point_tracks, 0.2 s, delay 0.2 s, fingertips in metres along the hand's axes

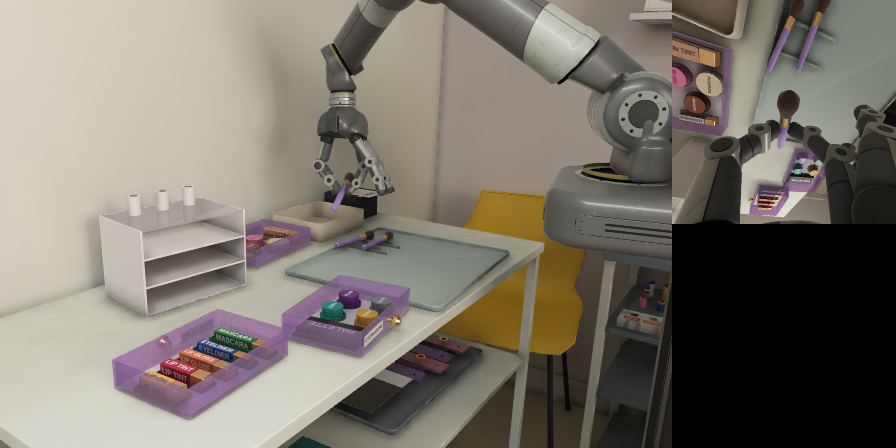R 16 -86 1392, 1 99 12, 95 3 -30, 7, tips 0 -17 175, 30 100 175, 0 14 177, -30 96 176. Base. Camera 460, 1 -96 -26
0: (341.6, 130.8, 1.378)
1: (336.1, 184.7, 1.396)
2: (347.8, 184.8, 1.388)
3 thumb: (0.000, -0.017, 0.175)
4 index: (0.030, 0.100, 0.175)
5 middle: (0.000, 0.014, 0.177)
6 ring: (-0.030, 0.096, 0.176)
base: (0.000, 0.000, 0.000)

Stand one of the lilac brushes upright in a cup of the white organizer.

0: (291.2, 119.2, 1.271)
1: (290.3, 174.0, 1.324)
2: (299.7, 173.5, 1.324)
3 thumb: (0.000, -0.006, 0.170)
4 index: (0.030, 0.097, 0.176)
5 middle: (0.000, -0.004, 0.169)
6 ring: (-0.030, 0.094, 0.176)
